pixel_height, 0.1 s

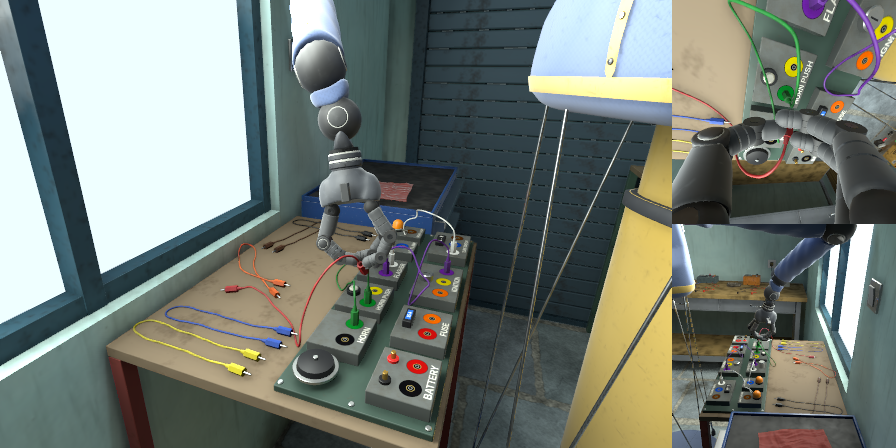R 45 333 661, 15 96 -24, 97 -19 -16, 0, tips 0 -9 158, 15 -1 157, -15 19 162. Base. Camera 453, 0 36 93, 100 -1 0

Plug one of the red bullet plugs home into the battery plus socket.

R374276121476511513500t500520485i500489492m500476487 B500500500
